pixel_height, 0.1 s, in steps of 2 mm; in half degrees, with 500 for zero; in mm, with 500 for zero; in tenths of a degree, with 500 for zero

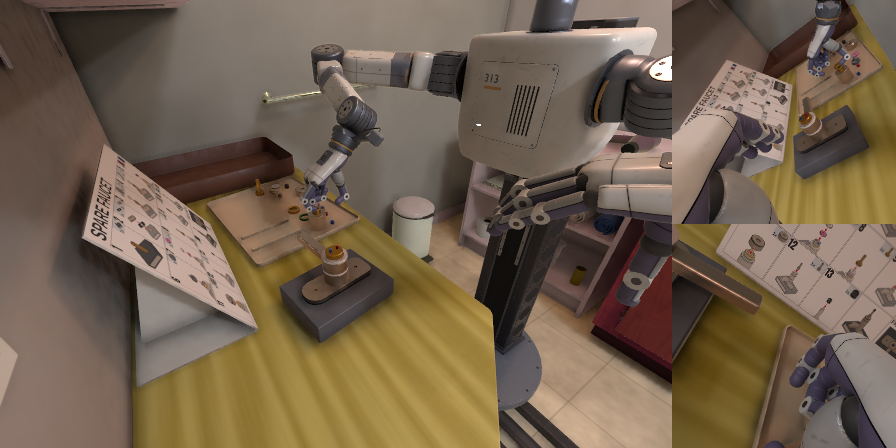R -44 367 645, 2 100 -5, -87 -1 -49, 31, tips 16 15 108, 16 79 108, 6 44 74, -10 41 65, -22 40 58. L 210 197 237, -22 95 22, 68 31 -67, 96, tips 15 12 123, 21 -106 124, 4 -106 125, -13 -107 122, -28 -104 102. Base. Camera 1314, -3 54 84, 100 6 0

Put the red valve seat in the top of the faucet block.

R324201466502499501501t500500500i500500500m500500499r500500500l500500500 L563251559500500500500
